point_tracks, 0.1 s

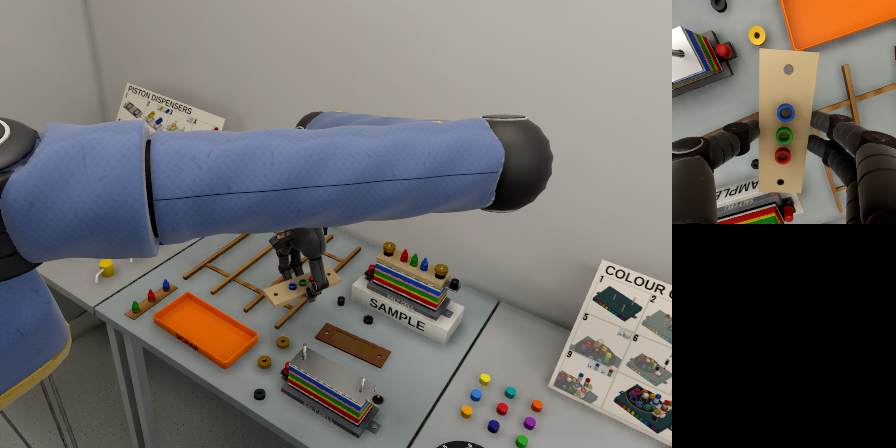R -74 131 1225, -9 81 58, -56 -52 65, 50, tips 0 -37 176, 15 36 178, -15 36 178. Base. Camera 948, 7 -82 -56
0: (304.5, 239.1, 1.156)
1: (309.9, 292.0, 1.203)
2: (293.4, 273.1, 1.248)
3: (0.000, -0.037, 0.176)
4: (0.015, 0.036, 0.178)
5: (-0.015, 0.036, 0.178)
base: (0.000, 0.000, 0.000)

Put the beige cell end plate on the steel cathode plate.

0: (309.9, 242.9, 1.127)
1: (316.4, 293.1, 1.183)
2: (295.9, 281.8, 1.207)
3: (0.000, -0.016, 0.170)
4: (0.015, 0.020, 0.174)
5: (-0.015, 0.021, 0.174)
